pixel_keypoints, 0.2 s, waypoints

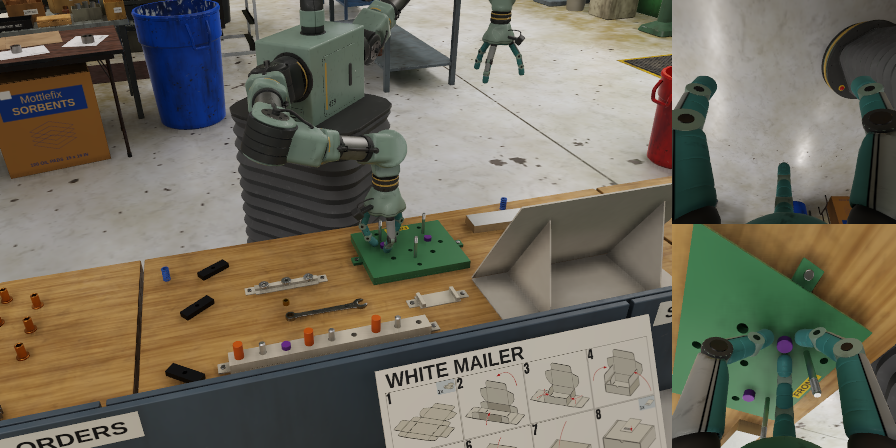R 113 43 1377, 3 85 52, -24 -50 83, 27, tips 0 -21 146, 18 12 146, -19 12 146. L 493 -473 1822, 3 86 52, -52 45 -72, 142, tips 0 82 147, 71 -41 147, -71 -41 147. Base. Camera 788, -3 -86 -52

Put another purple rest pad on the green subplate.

R548459500551535498544517502t500498500i502501500m499499500 L661213500648283500665262500 B500500500
